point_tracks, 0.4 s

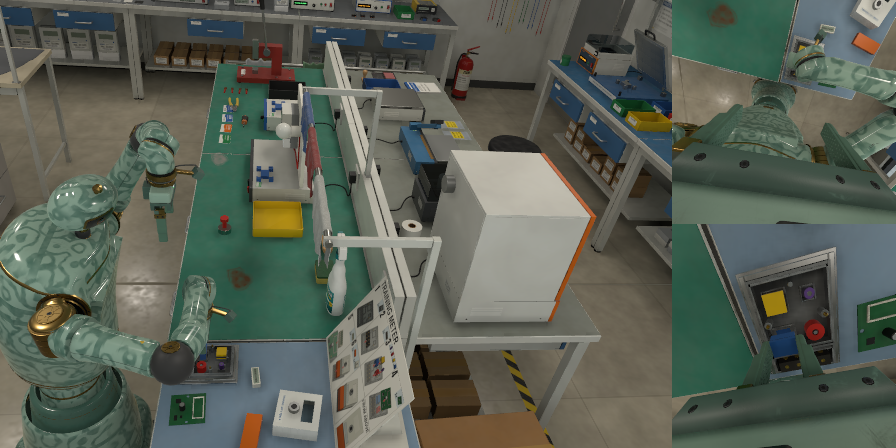R -379 343 1604, -9 81 59, 10 59 -80, 33. L -423 -4 1403, -10 81 58, 12 59 -80, 110. Base. Camera 2107, 9 -81 -58
0: (199.7, 313.5, 1.533)
1: (202.6, 336.4, 1.625)
2: (201.0, 350.6, 1.583)
10: (161.3, 180.3, 1.333)
11: (162.0, 237.2, 1.351)
12: (168.4, 206.4, 1.455)
base: (0.000, 0.000, 0.000)

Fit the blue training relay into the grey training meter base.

0: (200.0, 315.1, 1.537)
1: (202.8, 338.5, 1.627)
2: (201.3, 351.4, 1.588)
10: (161.1, 180.2, 1.333)
11: (161.8, 237.1, 1.351)
12: (168.3, 206.4, 1.455)
